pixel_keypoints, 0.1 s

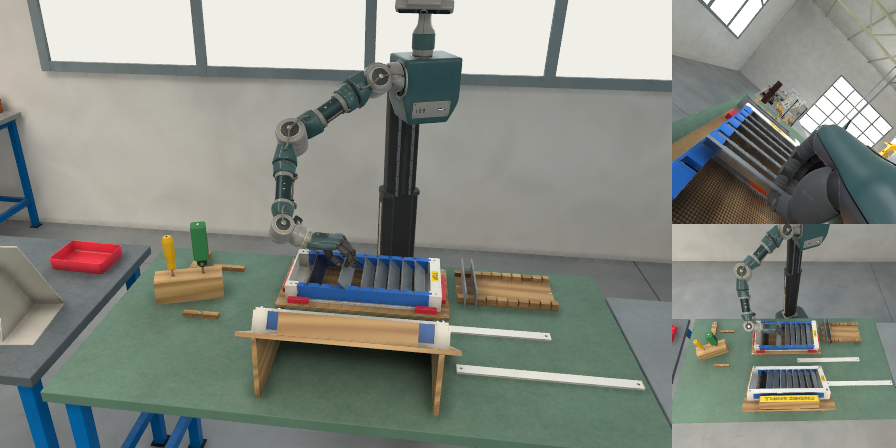R 35 118 1713, 53 80 27, 84 -46 -28, 0, tips 16 33 124, 19 45 118, 5 45 116, -13 68 122, -28 70 109. Base. Camera 926, 0 -90 -43

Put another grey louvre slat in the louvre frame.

R489510500507562501516556499t502517494i501493495m500496497r500500500l500500500 B500500500
